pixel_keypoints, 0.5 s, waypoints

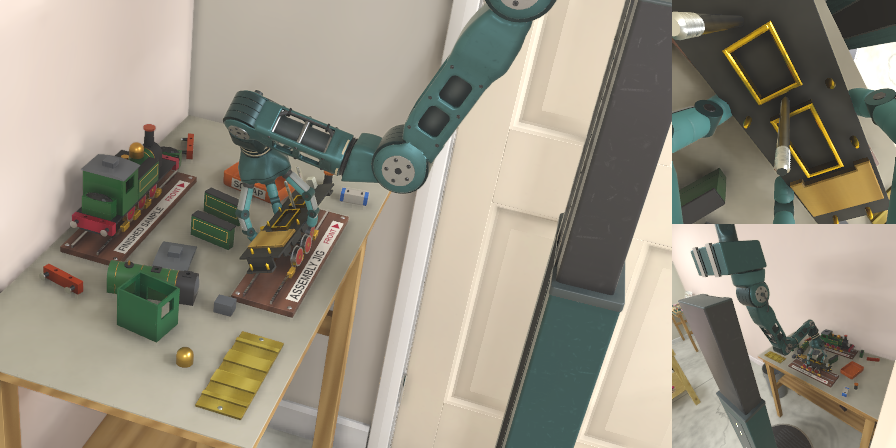R -99 -6 1781, 24 86 44, 16 42 -90, 95, tips 0 -51 152, 51 30 152, -50 29 153. Base. Camera 1013, 12 -84 -52

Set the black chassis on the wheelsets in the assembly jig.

R447393491443464490454505500t500513498i477487498m511494500 B500500500
